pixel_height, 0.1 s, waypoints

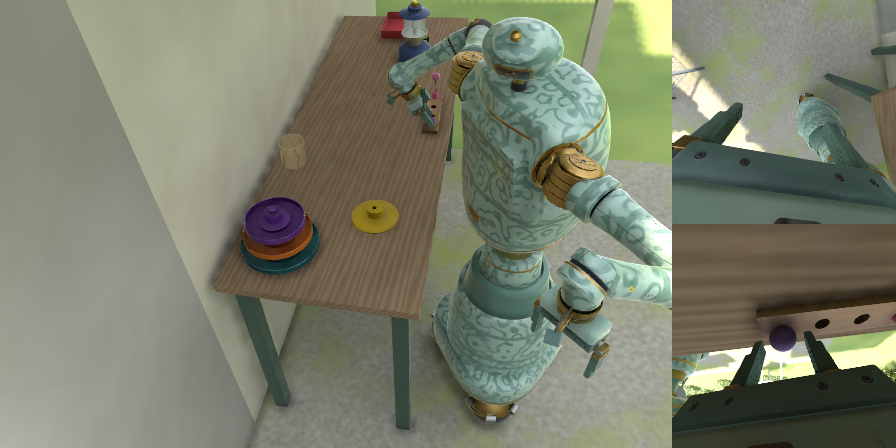R 223 1199 1681, 51 86 -2, 6 -1 100, 55. L 328 927 557, 0 100 0, -56 0 83, 110. Base. Camera 1246, -7 71 70, 100 10 0

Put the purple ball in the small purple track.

R429120038500500501500 L562347319 B500500500
